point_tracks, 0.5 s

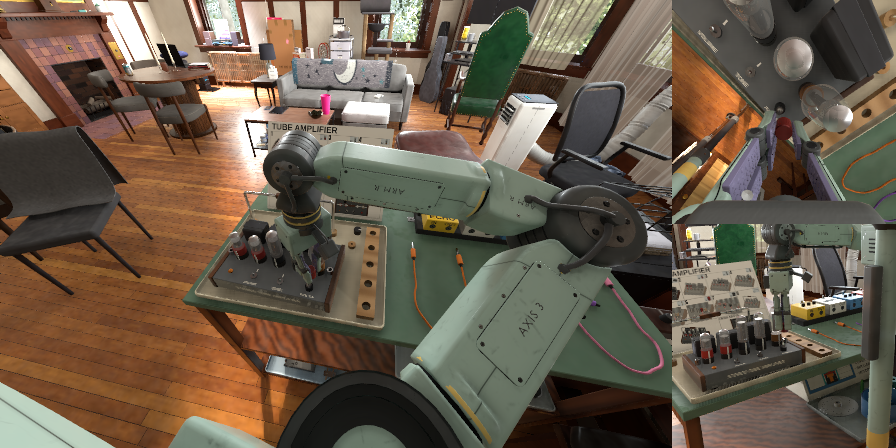R -55 94 478, 1 73 69, 79 -43 44, 19. Base. Camera 536, 0 -72 -69
0: (303.4, 226.7, 0.396)
1: (301.5, 271.6, 0.470)
2: (316.7, 262.2, 0.487)
base: (0.000, 0.000, 0.000)

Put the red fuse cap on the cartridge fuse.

0: (300.3, 233.4, 0.410)
1: (300.6, 274.5, 0.486)
2: (311.3, 268.2, 0.498)
